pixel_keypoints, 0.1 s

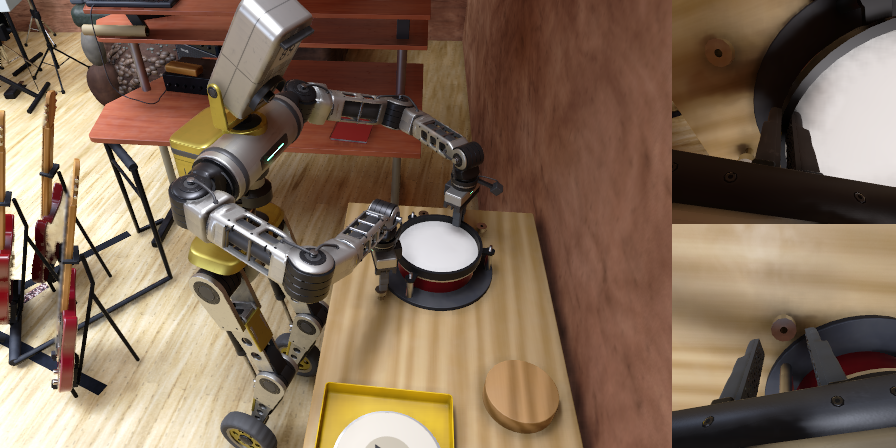R 112 135 1337, 3 75 66, -14 -66 74, 43. L 332 -9 1462, 3 76 65, -61 53 -58, 7. Base. Camera 1060, -3 -75 -66

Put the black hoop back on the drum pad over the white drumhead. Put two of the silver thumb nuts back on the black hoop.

R545527500 L625440501619496502622490499 B500500500
